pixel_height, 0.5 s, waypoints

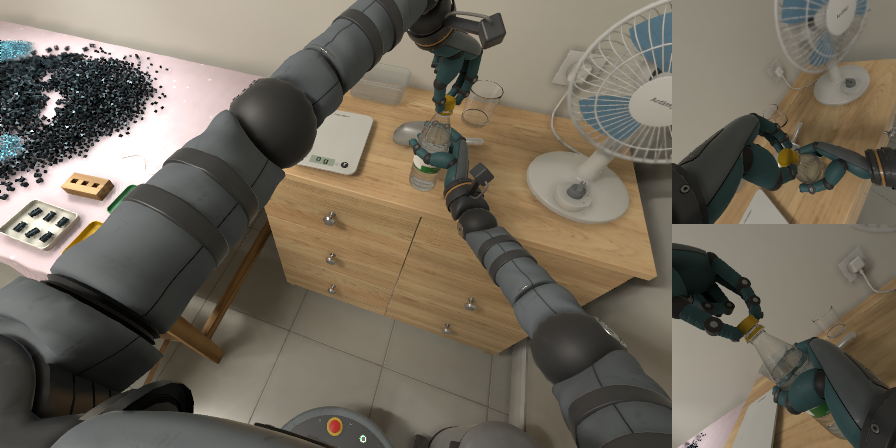R 171 446 519, -72 8 69, 68 -14 72, 27, tips 15 31 123, 21 84 126, 4 62 125, -12 72 122, -27 90 109. L 197 342 499, 6 100 0, -78 4 -62, 23, tips 16 -26 124, 24 -64 125, 6 -66 124, -10 -43 56, -22 -42 51. Camera 562, 0 83 57, 100 0 0

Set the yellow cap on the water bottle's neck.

R419137116500500500485t500514496i500497500m500491496r500501500l500500501 L448099220500505501507t500504500i500497500m500496500r500500500l500500500
